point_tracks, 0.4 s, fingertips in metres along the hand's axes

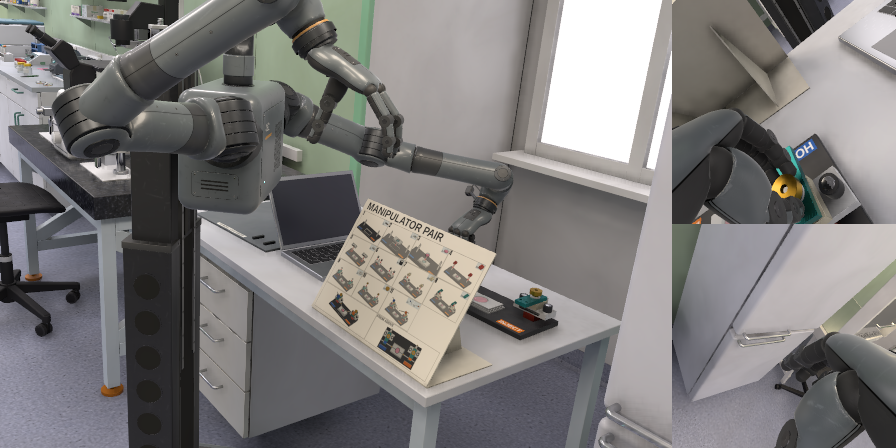R 25 -121 973, -7 95 31, 95 16 -27, 96, tips 17 -13 122, 29 106 123, 6 107 125, -18 107 121. L 331 86 1821, -7 95 30, 77 -14 63, 19, tips 17 -29 123, 25 -64 124, 6 -65 124, -14 -43 56. Base. Camera 715, 7 -95 -31
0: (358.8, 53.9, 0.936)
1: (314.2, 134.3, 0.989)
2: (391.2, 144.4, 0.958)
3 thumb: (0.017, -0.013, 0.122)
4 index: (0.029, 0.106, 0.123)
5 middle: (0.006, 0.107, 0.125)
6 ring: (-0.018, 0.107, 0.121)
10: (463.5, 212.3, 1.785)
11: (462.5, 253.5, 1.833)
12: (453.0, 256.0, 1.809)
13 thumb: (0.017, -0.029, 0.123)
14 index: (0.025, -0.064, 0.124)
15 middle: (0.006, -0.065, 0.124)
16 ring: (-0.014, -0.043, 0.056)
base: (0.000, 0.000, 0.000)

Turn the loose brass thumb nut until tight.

0: (358.1, 53.9, 0.935)
1: (313.6, 134.3, 0.989)
2: (390.5, 144.5, 0.957)
4 index: (0.029, 0.106, 0.124)
10: (463.5, 211.4, 1.783)
11: (462.1, 253.9, 1.821)
12: (453.4, 253.7, 1.818)
13 thumb: (0.020, -0.059, 0.111)
14 index: (0.024, -0.050, 0.119)
15 middle: (0.006, -0.051, 0.118)
16 ring: (-0.013, -0.042, 0.057)
